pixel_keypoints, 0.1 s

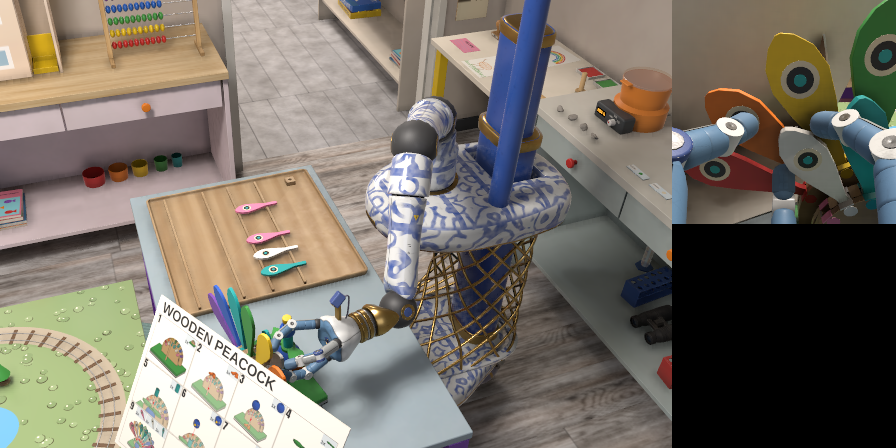R -91 244 1295, -84 32 -44, -45 2 89, 43, tips 0 -29 146, 26 15 147, -25 14 147. Base. Camera 1140, 2 -78 -62

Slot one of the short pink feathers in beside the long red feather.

R504664499455706498442697502t500499500i501501499m500501500
